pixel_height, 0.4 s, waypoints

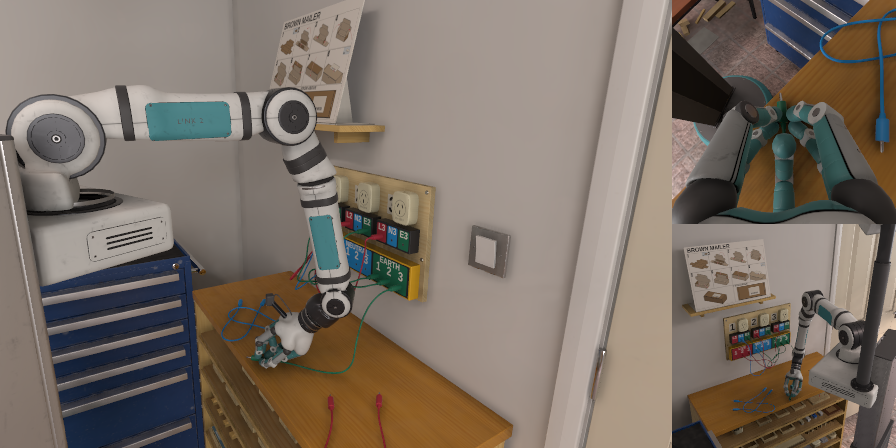R -160 578 903, -68 71 18, 70 57 42, 19, tips 0 -18 147, 17 -5 147, 9 10 146, 12 -17 93, -13 -6 146. Camera 593, 0 26 97, 100 -2 0

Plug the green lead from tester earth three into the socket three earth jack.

R265356013500500500494t500500500i500500500m487492491r500500500l510508493
